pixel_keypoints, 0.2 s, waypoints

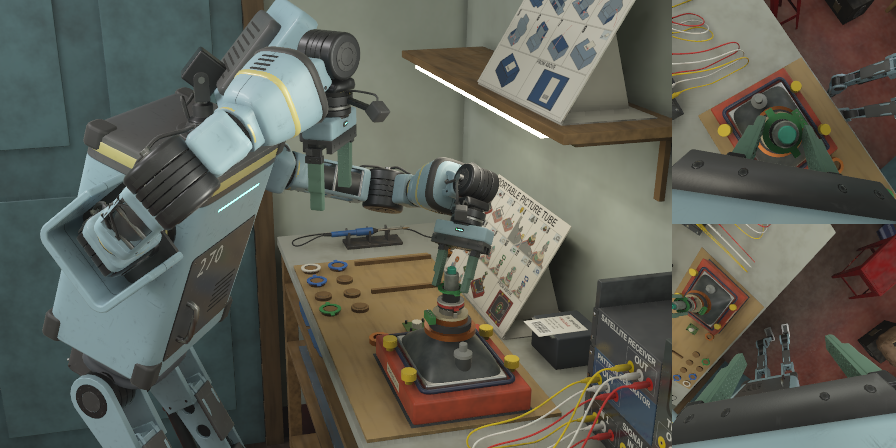R -7 -52 1312, 2 94 34, -34 33 -88, 110. L 229 120 1694, -25 96 -9, -84 -17 52, 51. Base. Camera 926, -2 -94 -34

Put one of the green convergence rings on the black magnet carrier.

L627508502599590501626599504
